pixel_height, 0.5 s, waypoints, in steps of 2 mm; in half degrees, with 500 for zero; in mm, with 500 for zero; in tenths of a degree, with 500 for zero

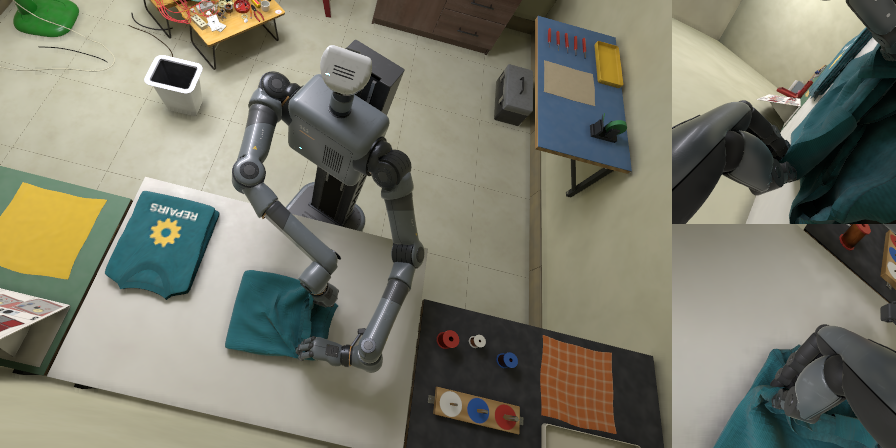R 102 1267 267, -35 93 12, 88 37 -31, 0, tips 14 34 123, 24 49 124, 6 52 125, -13 48 121. L 61 1264 82, -61 79 -8, 78 57 -27, 2, tips 16 -36 124, 24 -54 125, 6 -55 126, -13 -47 121. Base. Camera 1324, 12 92 38, 99 -13 0

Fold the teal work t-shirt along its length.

R319292026501498502500t509541478i498476486m500486493r500500500 L305349027501502502498t508458476i498526487m500517491r500500500 B500500500
